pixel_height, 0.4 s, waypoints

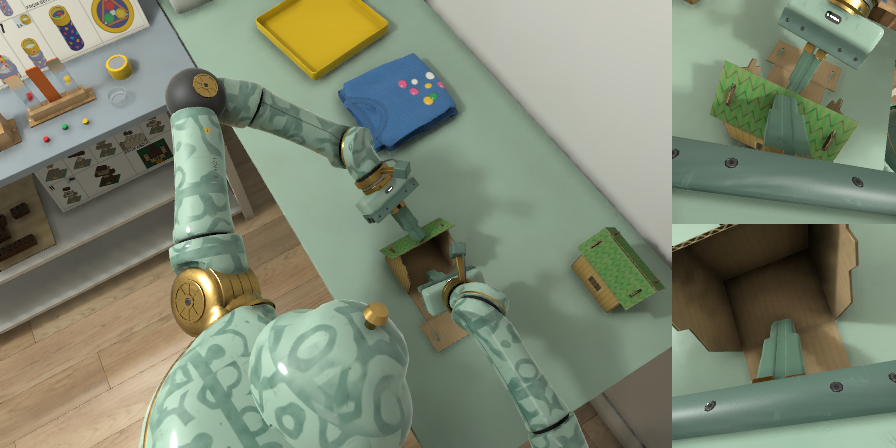R 140 1024 379, -23 79 57, 93 0 37, 0. L 105 950 440, 59 56 -58, -71 1 -71, 0. Base. Camera 1058, -5 90 44, 100 5 0

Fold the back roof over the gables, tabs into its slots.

R447296034512512503501 L416234104500499501501 B500500500
